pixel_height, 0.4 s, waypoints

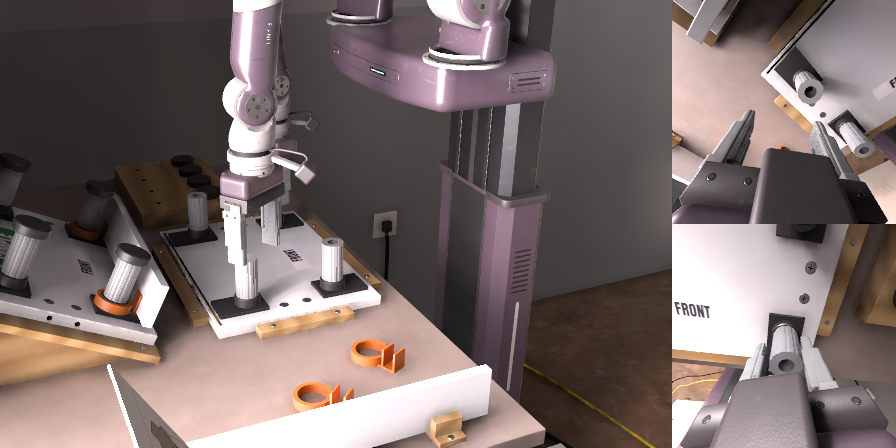R -116 589 1488, 1 100 0, -68 1 74, 44. L -118 526 1117, 0 100 -1, 52 1 86, 74. Base. Camera 671, 0 40 92, 100 -1 0

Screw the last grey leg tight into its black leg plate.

R272194083500393500500 L275293110500491500500 B500500500
